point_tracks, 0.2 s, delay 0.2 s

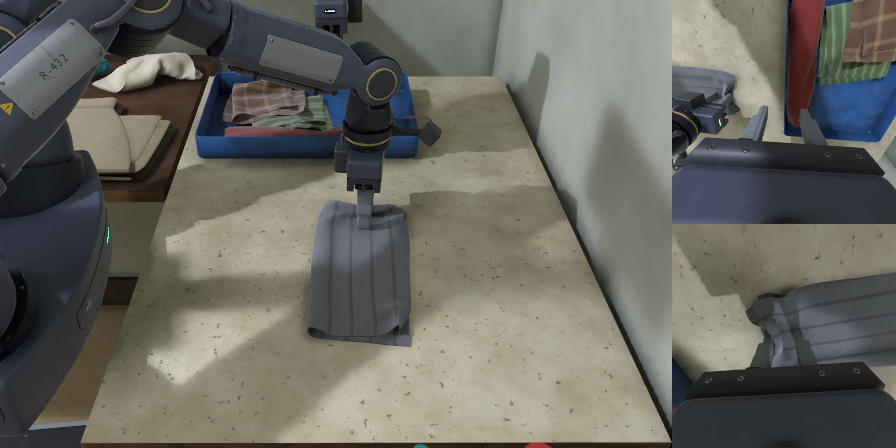R 44 -16 1036, 0 81 58, -11 58 -81, 30. L 0 -245 1101, 5 85 52, 7 -52 85, 46. Base. Camera 611, 0 -81 -59
0: (366.3, 141.9, 0.966)
1: (365.5, 203.4, 1.056)
2: (362.9, 222.2, 1.016)
10: (331.3, -8.7, 1.038)
11: (336.6, 62.2, 1.129)
12: (333.9, 75.8, 1.073)
base: (0.000, 0.000, 0.000)

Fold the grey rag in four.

0: (366.3, 143.2, 0.968)
1: (365.2, 205.9, 1.055)
2: (362.9, 222.0, 1.020)
10: (331.4, -8.7, 1.038)
11: (336.7, 62.2, 1.129)
12: (334.0, 75.9, 1.073)
